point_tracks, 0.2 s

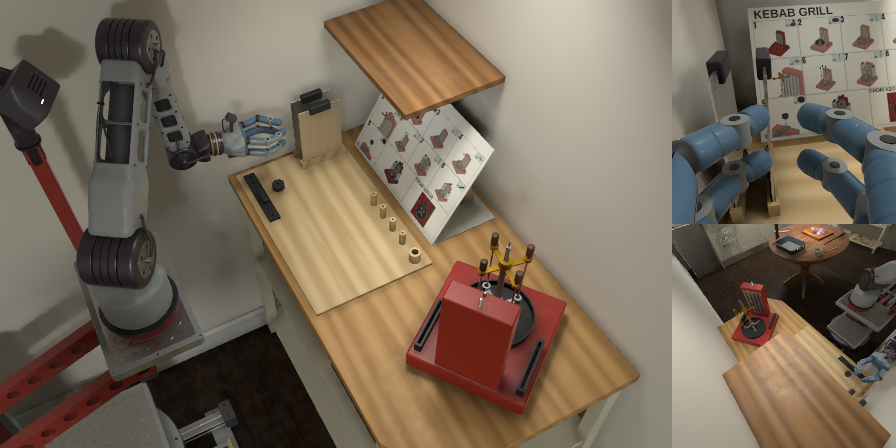R -149 -235 1827, 94 -20 28, 33 73 -60, 18, tips 18 -17 146, 18 17 147, -18 17 147, -18 -17 146. Base. Camera 1421, -5 -64 -77
0: (231.6, 139.8, 1.794)
1: (275.2, 127.0, 1.839)
2: (279.4, 136.6, 1.816)
3: (0.018, -0.017, 0.146)
4: (0.018, 0.017, 0.147)
5: (-0.018, 0.017, 0.147)
6: (-0.018, -0.017, 0.146)
base: (0.000, 0.000, 0.000)

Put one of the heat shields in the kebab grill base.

0: (235.1, 138.5, 1.809)
1: (277.9, 125.0, 1.853)
2: (282.3, 134.4, 1.831)
4: (0.018, 0.017, 0.146)
